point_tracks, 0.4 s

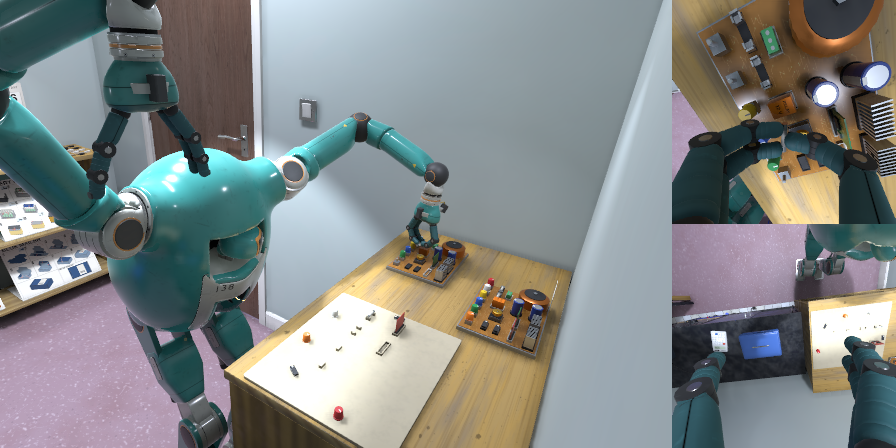R -250 -67 562, -5 92 40, 61 -29 74, 126, tips 0 -75 146, 12 74 147, -12 74 147. L 267 67 1298, -10 90 43, 53 41 -74, 1, tips 0 9 130, 12 -9 130, -12 -8 131. Base. Camera 624, 5 -92 -40
0: (139.9, 81.5, 0.514)
1: (96.5, 186.0, 0.508)
2: (197.7, 164.3, 0.616)
3: (0.000, -0.075, 0.146)
4: (0.012, 0.074, 0.147)
5: (-0.012, 0.074, 0.147)
10: (427.3, 209.4, 1.247)
11: (422.0, 245.6, 1.291)
12: (417.5, 242.6, 1.306)
13: (0.000, 0.009, 0.130)
14: (0.012, -0.009, 0.130)
15: (-0.012, -0.008, 0.131)
base: (0.000, 0.000, 0.000)

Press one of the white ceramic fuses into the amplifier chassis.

0: (140.1, 81.5, 0.514)
1: (96.6, 185.9, 0.507)
2: (197.8, 164.4, 0.616)
10: (433.1, 206.2, 1.300)
11: (428.2, 240.7, 1.347)
12: (422.7, 238.5, 1.357)
13: (0.000, 0.007, 0.128)
14: (0.012, -0.008, 0.129)
15: (-0.012, -0.005, 0.129)
